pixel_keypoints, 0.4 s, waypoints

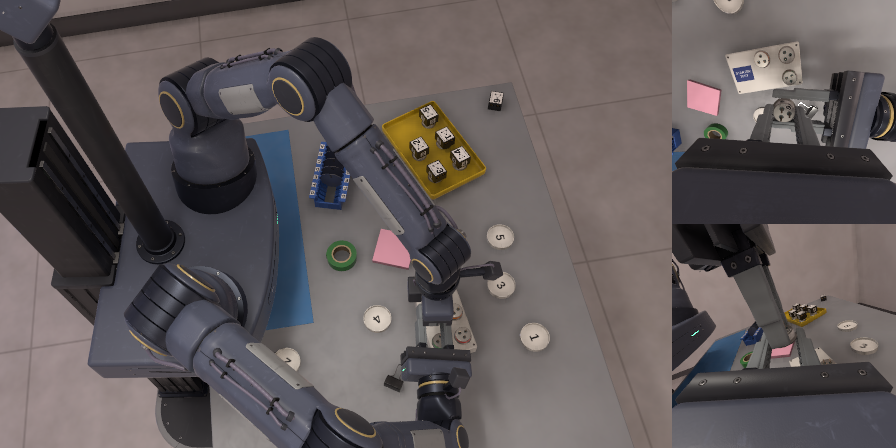R 169 156 1255, 0 -87 49, 98 9 16, 31. L 168 151 1235, 7 48 87, 0 88 -48, 27. Base. Camera 1326, -7 -48 -87

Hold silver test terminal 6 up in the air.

R598729499583630500603632499 L597586499594643500593613497 B524507488
